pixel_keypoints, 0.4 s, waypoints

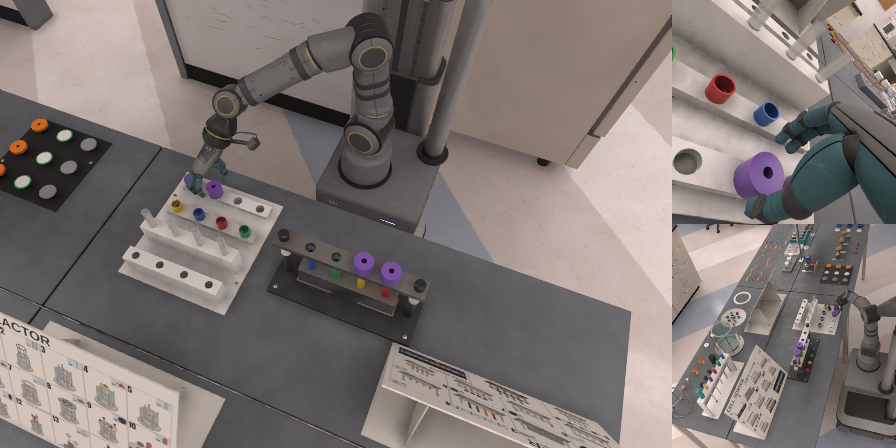R -295 -95 1129, -2 50 86, -72 59 -36, 54, tips 13 5 104, 20 72 105, 5 73 105. Base. Camera 990, 2 -50 -86

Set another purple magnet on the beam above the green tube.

R367399513388434510368456514t500506500i500493500m500493500 B500501500
